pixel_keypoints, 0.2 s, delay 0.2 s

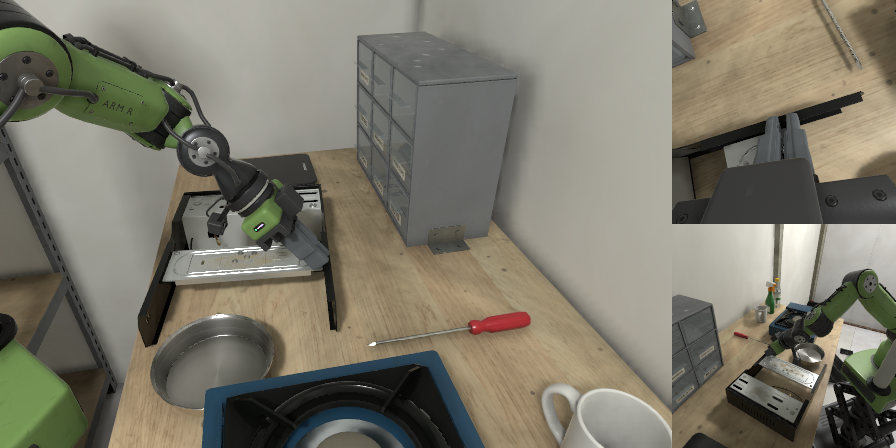R -28 48 667, 66 65 38, -5 53 -84, 7. Camera 1335, -2 -84 -54

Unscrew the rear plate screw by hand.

R422479468479540496482552505
